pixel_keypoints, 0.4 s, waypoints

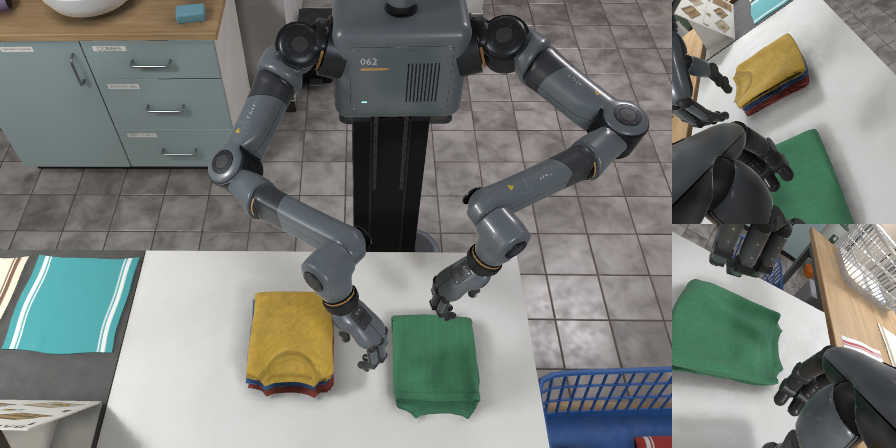R 44 235 1256, -19 59 79, 84 51 -19, 37, tips 17 20 123, 26 73 125, 6 73 124, -15 73 121. L 248 147 1296, 29 53 80, 93 -36 -9, 37, tips 17 -20 124, 26 -74 125, 6 -73 124, -15 -73 121. Base. Camera 1284, -3 -60 -80

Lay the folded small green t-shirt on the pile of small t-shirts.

R535646519511678518532699518t500500500i500501500m500501500r500500500 L611578519634611517605627518t500500500i500500500m500499500r500501500 B500500500
